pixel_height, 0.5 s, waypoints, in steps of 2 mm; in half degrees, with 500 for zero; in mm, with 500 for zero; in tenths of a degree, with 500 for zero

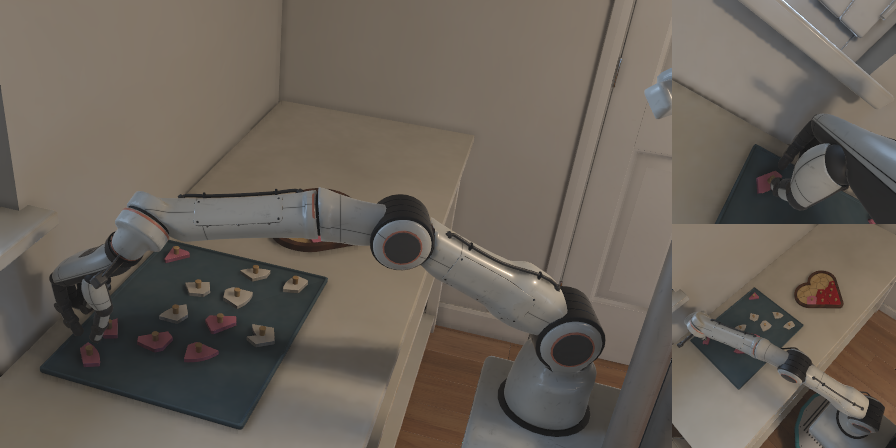R -388 920 1136, 0 100 -1, -92 0 40, 5, tips 21 47 177, 23 86 178, 9 61 105, -14 57 94, -30 56 84. Base. Camera 1775, 4 50 86, 100 -7 0

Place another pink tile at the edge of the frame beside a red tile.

R089344408500501500499t499501500i500500500m500500500r500500500l500500500 B500500500
